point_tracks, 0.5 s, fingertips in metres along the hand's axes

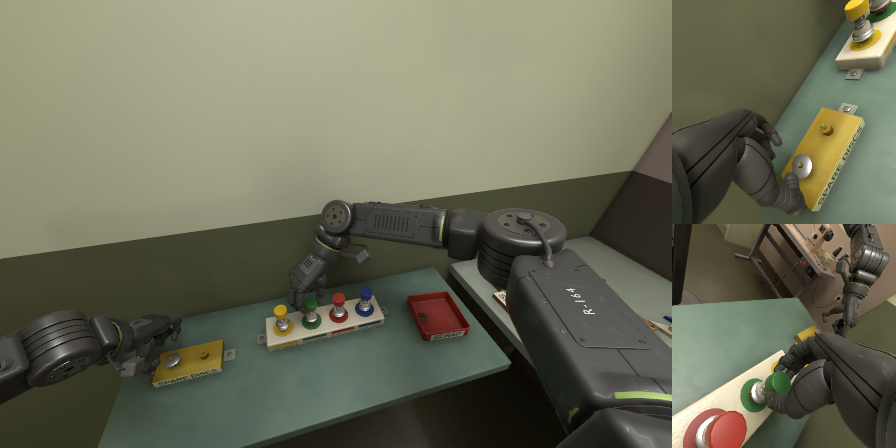R -56 172 577, 0 82 57, -80 34 -49, 21, tips 15 22 104, 21 56 105, 5 56 105, -8 36 47, -18 35 43. L -330 249 519, 0 83 56, -14 56 -82, 23, tips 13 -14 90, 14 -64 92, 5 -37 62, -8 -34 55, -18 -33 50. Base. Camera 1316, 0 -83 -56
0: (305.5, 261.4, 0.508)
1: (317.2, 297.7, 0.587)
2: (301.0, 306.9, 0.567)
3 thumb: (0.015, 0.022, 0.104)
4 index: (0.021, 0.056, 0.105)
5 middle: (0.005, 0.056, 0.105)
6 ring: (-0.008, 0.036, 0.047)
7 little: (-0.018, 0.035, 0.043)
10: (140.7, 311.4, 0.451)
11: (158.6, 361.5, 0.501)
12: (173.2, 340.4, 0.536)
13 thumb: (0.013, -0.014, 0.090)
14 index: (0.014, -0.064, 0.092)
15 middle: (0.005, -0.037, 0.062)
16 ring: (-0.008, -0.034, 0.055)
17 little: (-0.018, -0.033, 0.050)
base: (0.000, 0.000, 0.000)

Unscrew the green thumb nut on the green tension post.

0: (306.0, 261.0, 0.511)
1: (321.1, 300.9, 0.581)
2: (297.8, 303.1, 0.576)
3 thumb: (0.015, 0.016, 0.104)
4 index: (0.021, 0.062, 0.105)
5 middle: (0.005, 0.061, 0.105)
6 ring: (-0.008, 0.035, 0.047)
7 little: (-0.018, 0.035, 0.042)
10: (140.8, 311.4, 0.451)
11: (158.5, 361.6, 0.501)
12: (173.3, 340.2, 0.536)
13 thumb: (0.013, -0.014, 0.091)
14 index: (0.013, -0.064, 0.092)
